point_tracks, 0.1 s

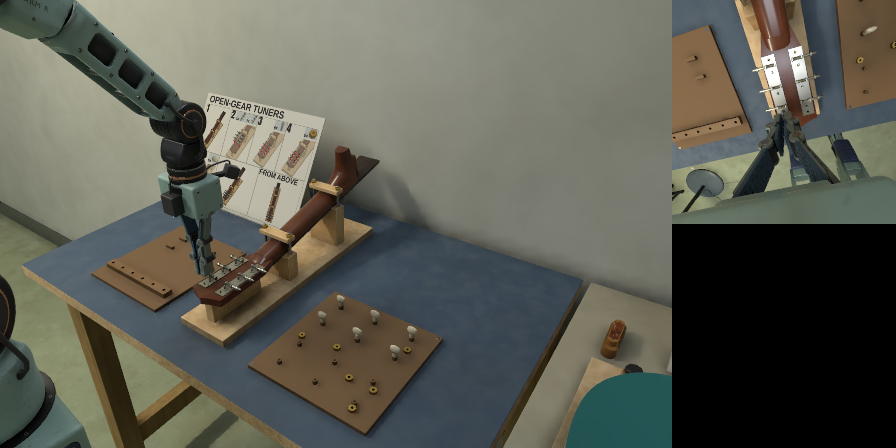R -247 75 989, 2 86 51, 81 29 -52, 2. Base. Camera 672, -2 -87 -50
0: (192.8, 207.0, 0.928)
1: (198.8, 261.4, 0.994)
2: (206.9, 265.3, 0.983)
base: (0.000, 0.000, 0.000)

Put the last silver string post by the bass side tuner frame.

0: (194.2, 215.0, 0.936)
1: (200.5, 268.6, 1.002)
2: (207.7, 272.2, 0.991)
